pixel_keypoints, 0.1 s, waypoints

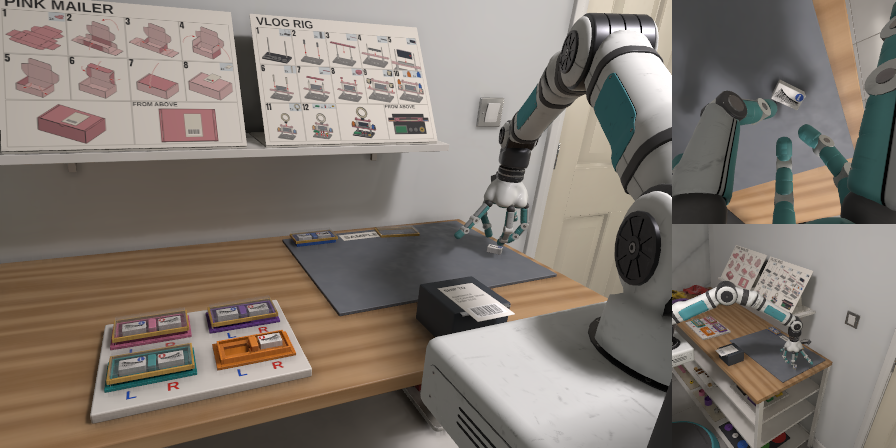R 409 30 1123, -5 92 38, 56 34 -76, 33, tips 0 -25 147, 113 -37 129, 14 19 146, -14 19 147, -109 -35 133. Base. Camera 453, 4 -94 -34

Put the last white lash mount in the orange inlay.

R668448504645510503673521504t500490500i500500500m507509501r493509500l497498496 B500500500
